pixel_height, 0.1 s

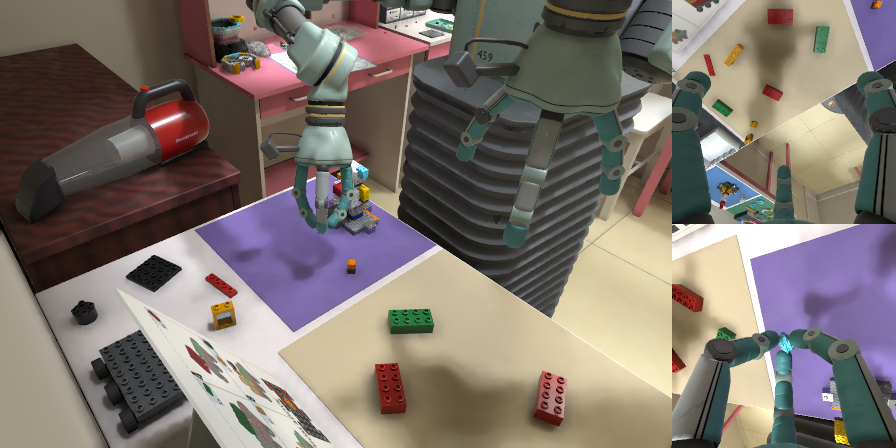R -11 470 619, -1 93 -38, 3 38 93, 13, tips 0 -14 146, 13 7 147, -13 7 147. L 194 257 401, 0 100 0, -57 0 82, 142, tips 0 82 147, 71 -41 147, -71 -41 147. Base. Camera 577, 1 61 79, 100 -2 0

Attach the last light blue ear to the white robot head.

R329194126498462495487t500499500i494499498m506499498 L528183321500500500500 B500500500
